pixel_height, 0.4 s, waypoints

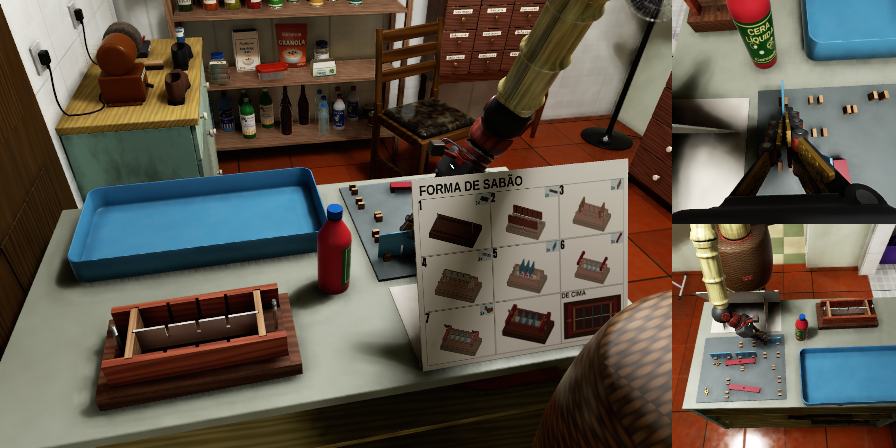R 167 604 770, -53 84 -14, -23 2 97, 2. Base. Camera 678, 1 61 79, 100 -1 0

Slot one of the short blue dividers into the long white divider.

R416208128500500500498 B500500500
